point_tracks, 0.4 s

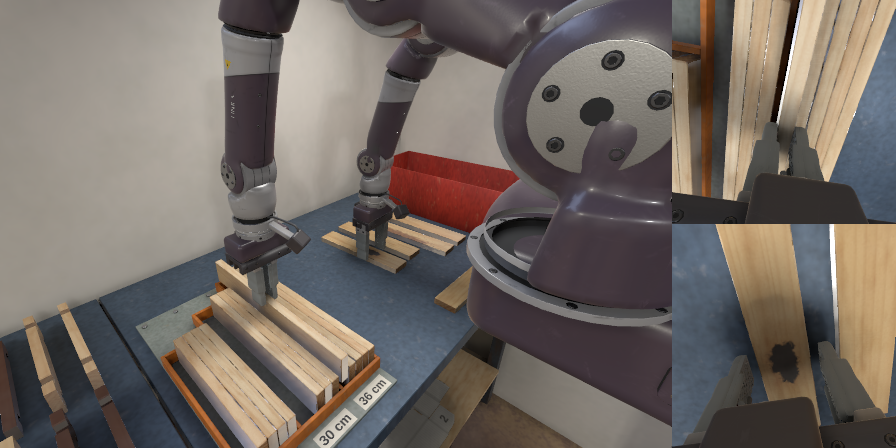R 89 61 847, 1 89 45, 68 -34 65, 60. L -124 121 596, 1 89 45, 70 -33 63, 13. Base. Camera 456, -2 -90 -44
0: (372.5, 203.0, 0.793)
1: (360.6, 253.9, 0.821)
2: (380.3, 241.4, 0.873)
10: (256.0, 231.8, 0.542)
11: (271.6, 288.1, 0.607)
12: (255.7, 296.8, 0.585)
base: (0.000, 0.000, 0.000)

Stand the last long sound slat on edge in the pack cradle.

0: (373.0, 207.6, 0.798)
1: (361.1, 258.1, 0.826)
2: (380.6, 245.4, 0.879)
10: (258.2, 239.9, 0.550)
11: (270.4, 296.3, 0.610)
12: (260.8, 301.7, 0.597)
